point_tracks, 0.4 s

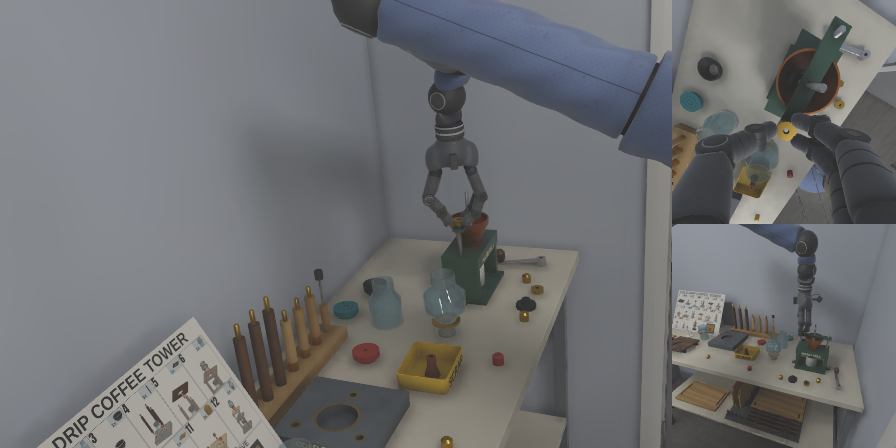R 261 -18 1642, 14 92 37, 99 -11 -9, 17, tips 0 -20 176, 15 18 177, -15 20 178. Base. Camera 1620, -13 -92 -37
0: (451.3, 162.3, 1.597)
1: (447.1, 215.7, 1.643)
2: (464.2, 213.9, 1.640)
3: (0.000, -0.020, 0.176)
4: (0.015, 0.018, 0.177)
5: (-0.015, 0.020, 0.178)
base: (0.000, 0.000, 0.000)

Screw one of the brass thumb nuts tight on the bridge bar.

0: (451.6, 162.5, 1.598)
1: (452.1, 213.9, 1.651)
2: (459.8, 215.9, 1.635)
3: (0.000, -0.011, 0.173)
4: (0.015, 0.014, 0.176)
5: (-0.015, 0.012, 0.176)
